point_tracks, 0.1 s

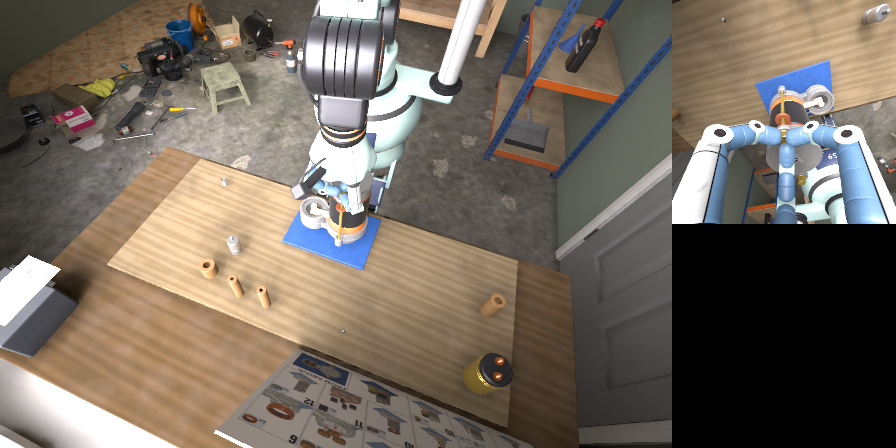R 11 -49 556, 1 48 88, -37 -81 45, 7, tips 0 -11 132, 9 6 132, -9 9 133. Base. Camera 1438, 4 -57 -82
0: (342.2, 146.1, 0.451)
1: (344.5, 200.6, 0.550)
2: (338.4, 188.2, 0.562)
3: (0.000, -0.011, 0.132)
4: (0.009, 0.006, 0.132)
5: (-0.009, 0.009, 0.133)
base: (0.000, 0.000, 0.000)

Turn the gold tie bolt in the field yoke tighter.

0: (342.7, 146.4, 0.451)
1: (345.7, 202.1, 0.549)
2: (338.3, 187.2, 0.564)
3: (0.000, -0.015, 0.132)
4: (0.013, 0.006, 0.132)
5: (-0.012, 0.011, 0.133)
